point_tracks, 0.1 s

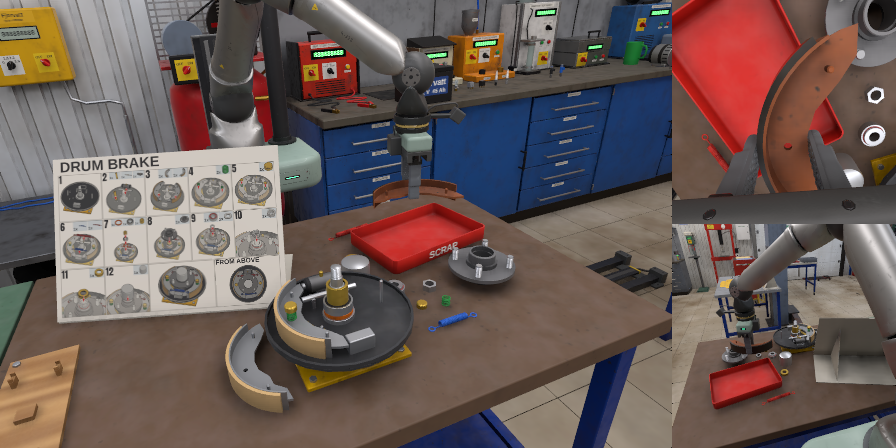R 152 -73 887, 5 89 44, 12 44 -89, 41. Camera 487, -6 -89 -44
0: (410.8, 129.2, 0.833)
1: (405.3, 182.1, 0.914)
2: (413.5, 192.8, 0.860)

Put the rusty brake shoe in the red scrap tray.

0: (413.7, 124.5, 0.868)
1: (409.6, 179.1, 0.930)
2: (414.7, 182.2, 0.913)
